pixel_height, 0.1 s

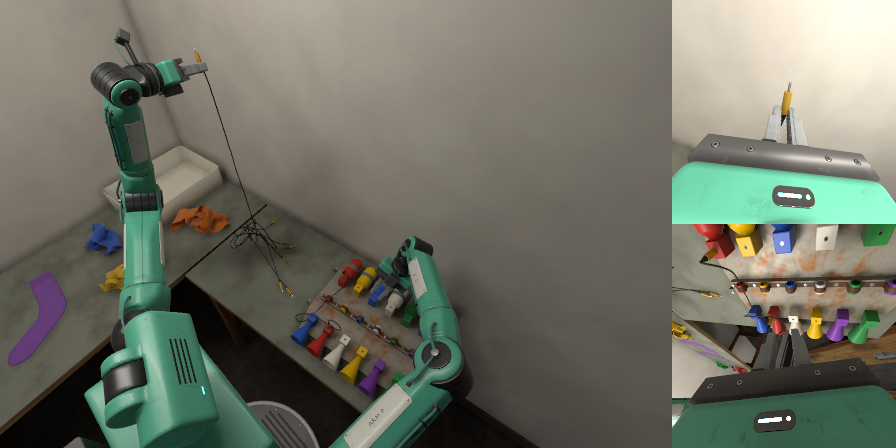R 149 949 525, -49 85 -21, 78 31 -54, 22. L -339 369 838, 57 17 81, 78 -42 -46, 10. Base. Camera 1145, 1 76 66, 100 -1 0

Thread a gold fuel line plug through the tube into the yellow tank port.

R376292197 L196055806500500500490 B500500500
